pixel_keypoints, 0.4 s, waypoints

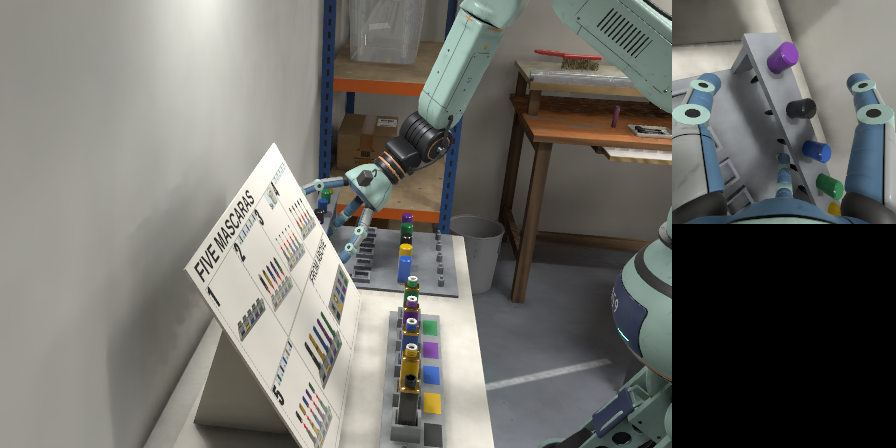R -26 8 1195, -75 66 3, -50 -59 63, 142, tips 0 -82 146, 71 41 147, -71 41 147. Base. Camera 559, 4 -91 -41

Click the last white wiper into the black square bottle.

R536444502510550503466471502i500500500m500500500 B500500500
